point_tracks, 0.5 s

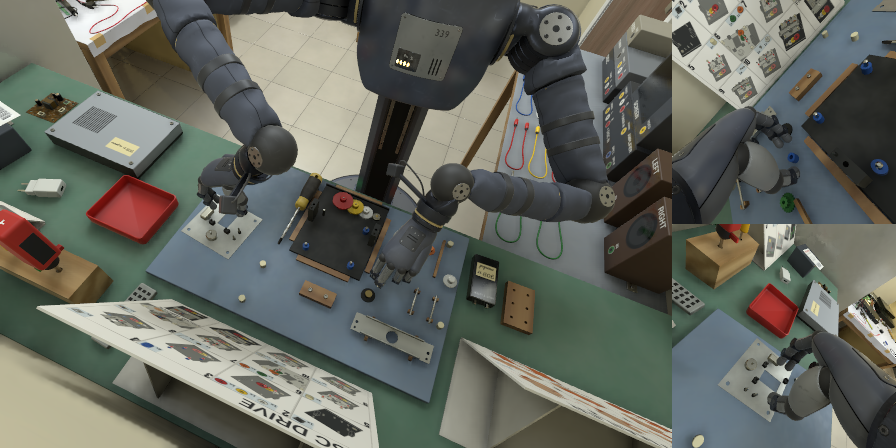R -214 -35 709, -10 53 84, -92 -38 13, 39, tips 15 20 124, 24 74 125, 7 74 125, -10 40 66, -22 39 59. L 104 94 746, -13 56 82, 61 -61 51, 35, tips 15 -22 125, 24 -72 126, 7 -72 125, -9 -40 66, -21 -39 60. Camera 708, 10 -53 -84
0: (214.6, 164.7, 0.608)
1: (239.3, 211.0, 0.705)
2: (212.9, 199.7, 0.713)
3: (0.015, 0.020, 0.124)
4: (0.024, 0.074, 0.125)
5: (0.007, 0.074, 0.125)
6: (-0.010, 0.040, 0.066)
7: (-0.022, 0.039, 0.059)
10: (401.6, 237.9, 0.648)
11: (392.2, 259.7, 0.760)
12: (378.1, 277.6, 0.732)
13: (0.015, -0.022, 0.125)
14: (0.024, -0.072, 0.126)
15: (0.007, -0.072, 0.125)
16: (-0.009, -0.040, 0.066)
17: (-0.021, -0.039, 0.060)

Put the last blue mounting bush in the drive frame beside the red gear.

0: (215.4, 164.6, 0.607)
1: (239.8, 211.0, 0.704)
2: (213.4, 199.8, 0.712)
5: (0.007, 0.073, 0.125)
6: (-0.010, 0.041, 0.065)
7: (-0.021, 0.040, 0.059)
10: (401.0, 240.0, 0.655)
11: (390.4, 263.4, 0.764)
12: (379.1, 277.9, 0.740)
13: (0.015, -0.028, 0.125)
14: (0.024, -0.066, 0.126)
15: (0.007, -0.067, 0.125)
